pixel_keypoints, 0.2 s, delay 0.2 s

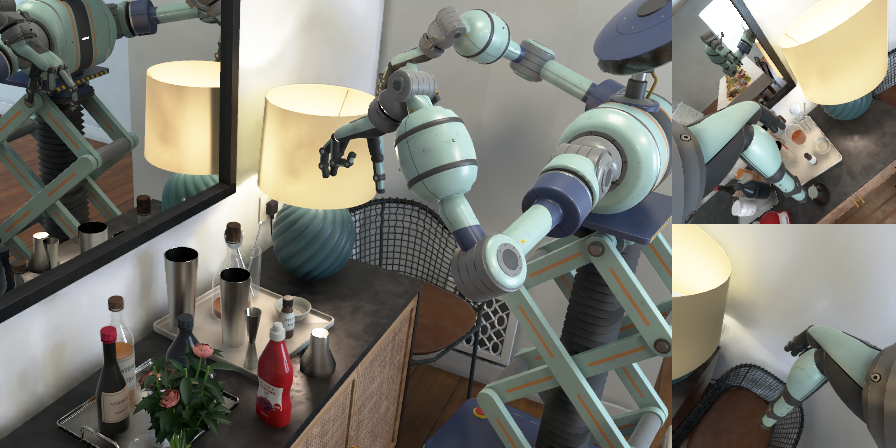R 160 -316 1815, -8 90 42, -80 -31 52, 96, tips 15 -12 123, 21 106 124, 4 106 125, -13 107 122. L 33 -84 1331, -8 91 42, 81 30 -51, 96, tips 15 10 124, 23 -100 126, 6 -104 125, -10 -40 66. Camera 862, 8 -90 -42

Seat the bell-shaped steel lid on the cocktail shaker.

R568237500 L509390498524492507483474489t500484501i501514500m500518500r500500500
